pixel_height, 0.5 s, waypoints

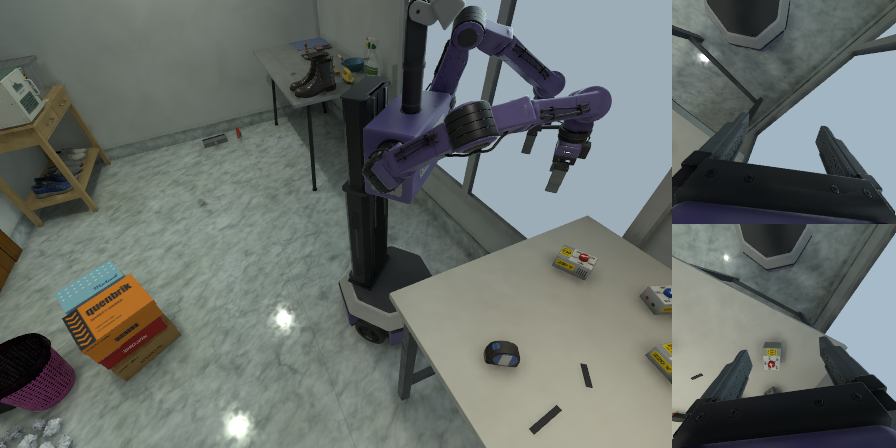R 564 580 762, 0 100 0, 51 0 86, 94. L 649 655 1079, 0 100 0, 51 0 86, 94. Base. Camera 831, -6 67 74, 100 9 0

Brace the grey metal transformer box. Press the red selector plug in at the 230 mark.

R553176251500500500500 L528142176500500500500 B538496375
